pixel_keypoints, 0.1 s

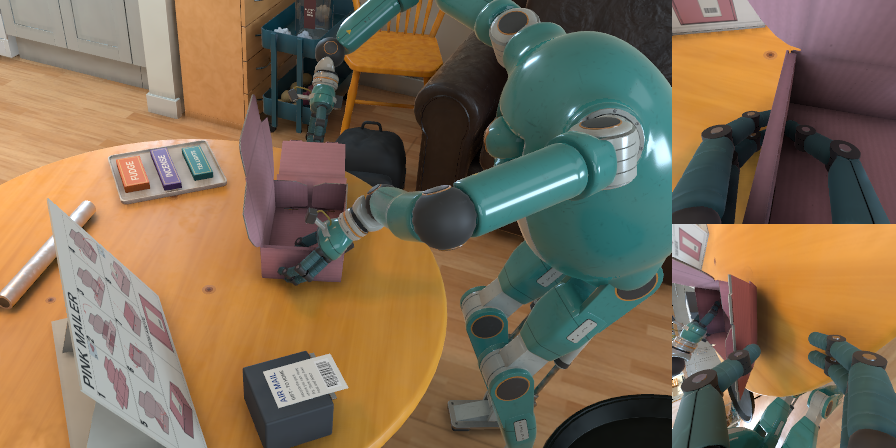R -48 -178 1735, -15 98 -15, -11 13 98, 53, tips 0 -35 146, 12 35 147, -12 35 147. L -95 86 1452, -79 53 31, -9 -61 79, 4, tips 0 7 142, 12 -14 144, -12 -14 146. Base. Camera 970, 4 -80 -60

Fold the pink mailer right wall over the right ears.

R484330480478395475475409471t500500500i500500500m500500500 L499530507451572505451581509t500490495i500506499m500515495 B500500500
